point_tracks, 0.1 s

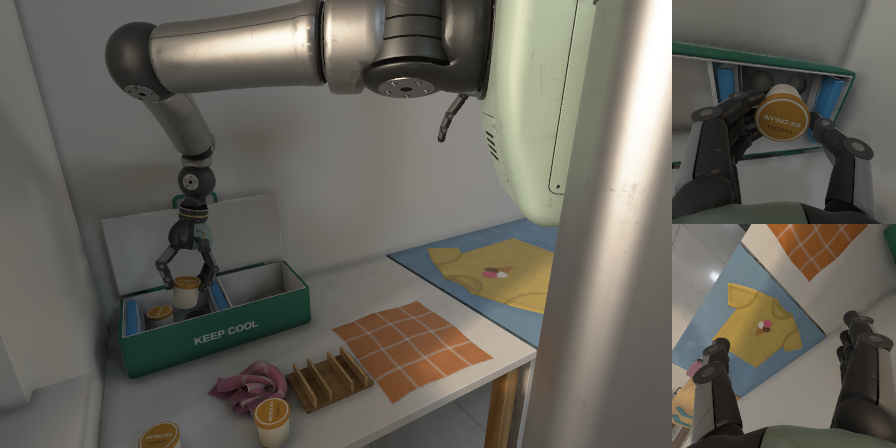R 328 -214 898, 4 94 34, -97 -4 22, 126, tips 0 -75 145, 23 74 147, 0 74 147, -23 74 147. L -339 132 853, -18 96 20, -83 -4 -55, 53, tips 0 35 145, 23 -30 146, 0 -36 147, -23 -29 146. Base. Camera 573, -3 -94 -34
0: (477.1, 79.1, 0.858)
1: (505.5, 132.6, 0.882)
2: (440.8, 133.4, 0.914)
3: (0.000, -0.075, 0.145)
4: (0.023, 0.074, 0.147)
5: (0.000, 0.074, 0.147)
6: (-0.023, 0.074, 0.147)
10: (190.7, 230.4, 0.828)
11: (167.8, 282.0, 0.832)
12: (201.9, 280.4, 0.873)
13: (0.000, 0.035, 0.145)
14: (0.023, -0.030, 0.146)
15: (0.000, -0.036, 0.147)
16: (-0.023, -0.029, 0.146)
base: (0.000, 0.000, 0.000)

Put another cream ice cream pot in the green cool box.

0: (477.0, 79.1, 0.858)
1: (505.4, 132.6, 0.882)
2: (440.7, 133.4, 0.914)
10: (172.6, 234.9, 0.815)
11: (151.3, 286.3, 0.823)
12: (179.8, 286.3, 0.853)
13: (0.000, 0.025, 0.143)
14: (0.023, -0.027, 0.146)
15: (0.000, -0.025, 0.146)
16: (-0.023, -0.027, 0.146)
